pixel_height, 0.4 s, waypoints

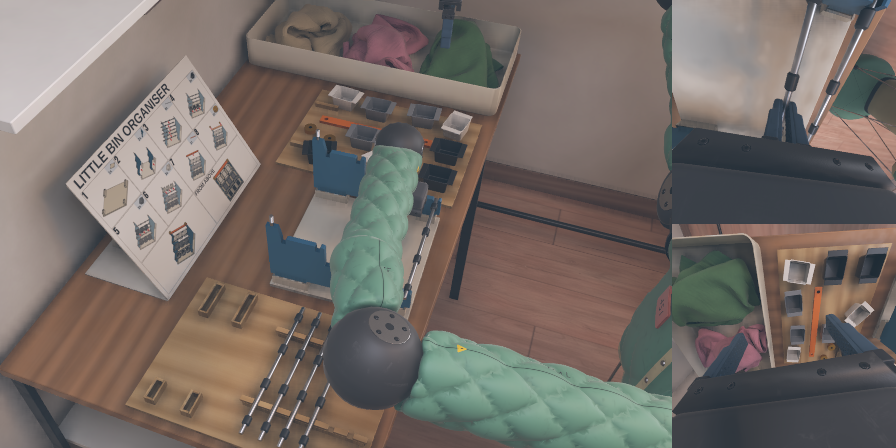R 243 846 1392, 0 100 0, -18 0 -98, 110. L 106 1012 938, 0 100 0, 95 0 -32, 7. Camera 1105, 0 73 69, 100 0 0

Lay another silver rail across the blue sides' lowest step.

R446027259500500500500 L388236070500499500515
